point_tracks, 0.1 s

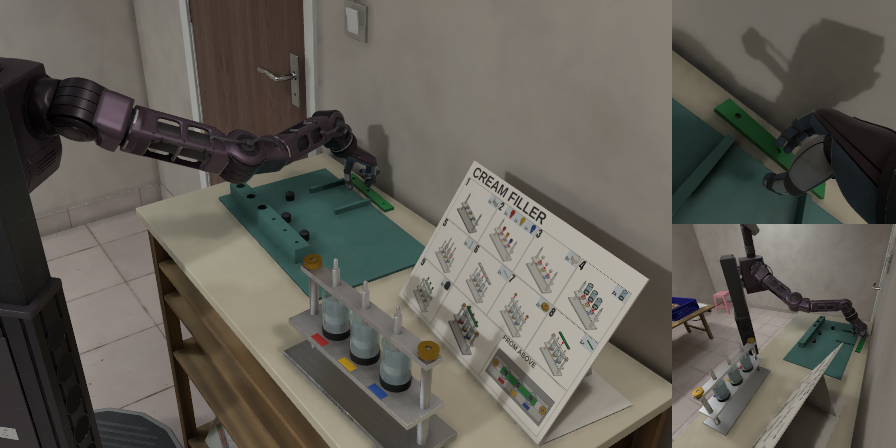R 56 -99 1756, -2 86 51, 88 -23 42, 34, tips 13 16 105, 20 63 106, 5 63 106, -8 33 55, -18 32 50. Base. Camera 862, -1 -85 -52
0: (360.1, 137.0, 1.695)
1: (348.6, 184.7, 1.745)
2: (367.6, 180.3, 1.767)
3: (0.013, 0.016, 0.105)
4: (0.020, 0.063, 0.106)
5: (0.005, 0.063, 0.106)
6: (-0.008, 0.033, 0.055)
7: (-0.018, 0.032, 0.050)
base: (0.000, 0.000, 0.000)

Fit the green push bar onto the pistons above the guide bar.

0: (362.4, 136.6, 1.697)
1: (353.9, 183.7, 1.750)
2: (367.9, 180.3, 1.766)
3: (0.014, 0.030, 0.102)
4: (0.019, 0.056, 0.104)
5: (0.005, 0.057, 0.104)
6: (-0.008, 0.034, 0.053)
7: (-0.017, 0.033, 0.048)
